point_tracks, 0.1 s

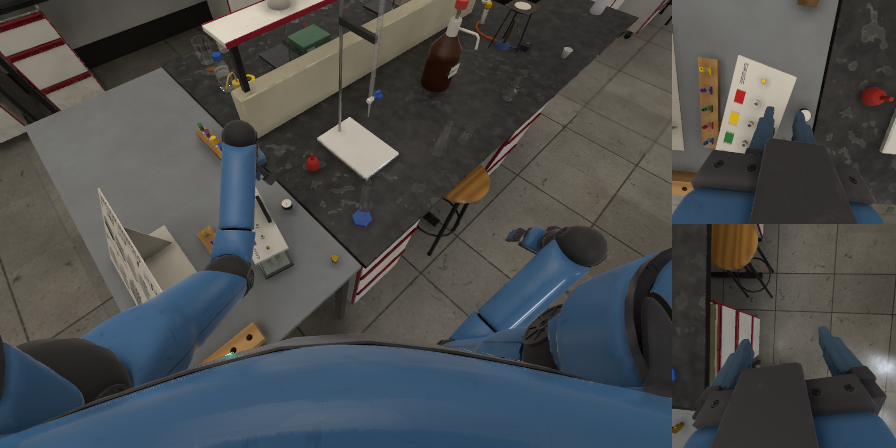R 507 60 720, 28 9 96, 82 50 -28, 94. L -260 -138 847, -18 27 95, 77 -56 31, 29. Base. Camera 885, 0 -48 -88
0: (551.6, 245.6, 0.605)
1: (508.1, 234.8, 0.736)
2: (552.6, 257.9, 0.704)
10: (244.9, 158.4, 0.734)
11: (256.9, 173.7, 0.855)
12: (243.1, 181.8, 0.840)
base: (0.000, 0.000, 0.000)

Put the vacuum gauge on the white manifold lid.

0: (552.0, 246.0, 0.605)
1: (508.4, 235.0, 0.736)
2: (552.9, 258.2, 0.704)
10: (245.0, 158.5, 0.733)
11: (256.9, 173.8, 0.854)
12: (243.1, 181.9, 0.839)
base: (0.005, -0.001, 0.001)
